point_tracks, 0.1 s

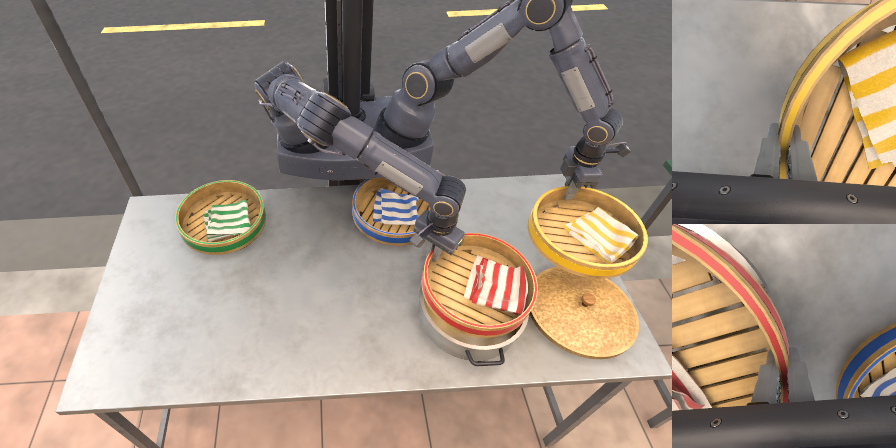R 249 79 1146, 3 62 78, -74 -51 43, 6. L 632 -83 1220, 3 65 76, 0 76 -65, 6. Base. Camera 1796, -2 -65 -76
0: (439.3, 224.8, 1.052)
1: (436.5, 256.5, 1.141)
2: (427.9, 251.0, 1.152)
10: (584.5, 158.8, 1.129)
11: (568.7, 195.8, 1.211)
12: (565.5, 189.0, 1.228)
base: (0.000, 0.000, 0.000)

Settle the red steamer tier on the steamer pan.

0: (439.0, 224.0, 1.052)
1: (436.1, 256.8, 1.138)
2: (428.8, 252.3, 1.148)
10: (584.4, 158.4, 1.129)
11: (568.5, 194.9, 1.212)
12: (565.9, 189.6, 1.226)
